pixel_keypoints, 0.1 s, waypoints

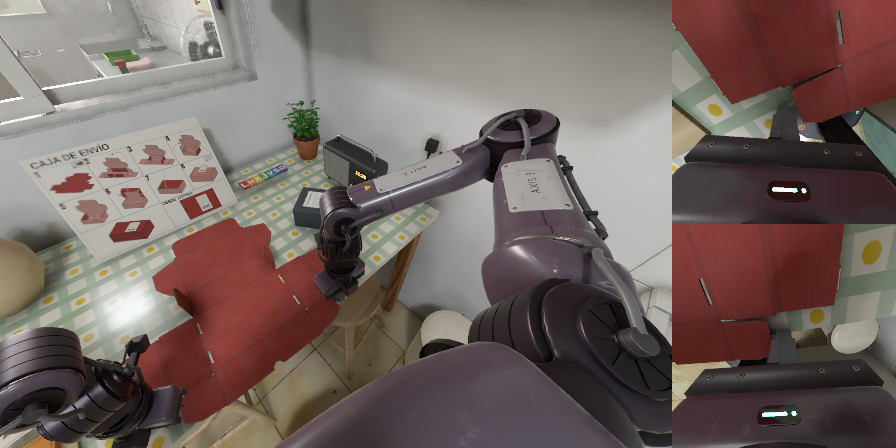R 9 183 626, 0 70 72, 79 -44 43, 0. L -305 359 453, 0 70 72, 98 -12 12, 0. Base. Camera 592, 0 -70 -72

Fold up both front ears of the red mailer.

R500568494498611495504604495 L302767511346782509331786507 B500500500
